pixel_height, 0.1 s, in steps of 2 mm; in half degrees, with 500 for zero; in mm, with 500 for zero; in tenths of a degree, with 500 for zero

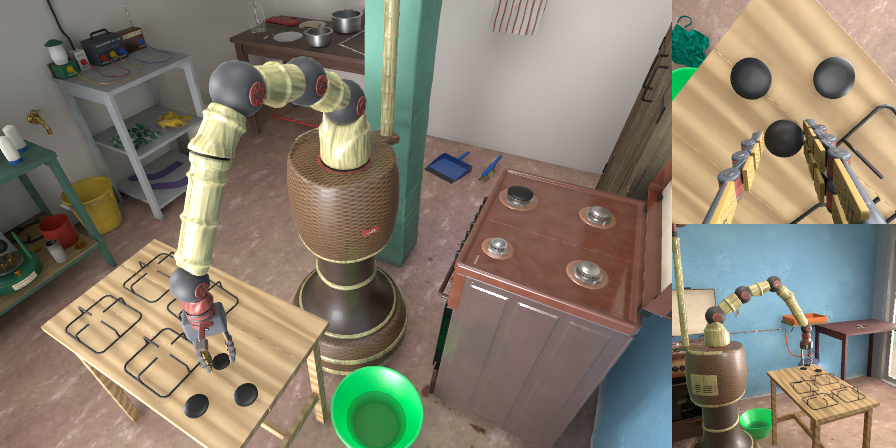R -339 936 566, 1 100 -4, -97 0 -25, 46. Base. Camera 1658, -3 66 75, 100 4 0

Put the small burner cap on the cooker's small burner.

R225353365496498499496 B500500500
